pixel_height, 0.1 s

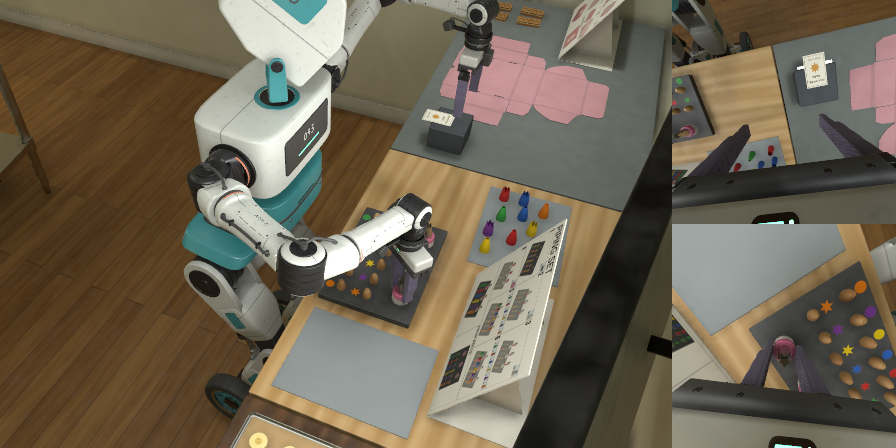R 178 1171 938, 0 100 0, -47 0 88, 40. L 375 990 1461, 0 100 0, 44 0 90, 128. Base. Camera 1223, 1 71 70, 100 -2 0

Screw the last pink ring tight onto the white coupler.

R401289052500506500496 L465099233 B500500500
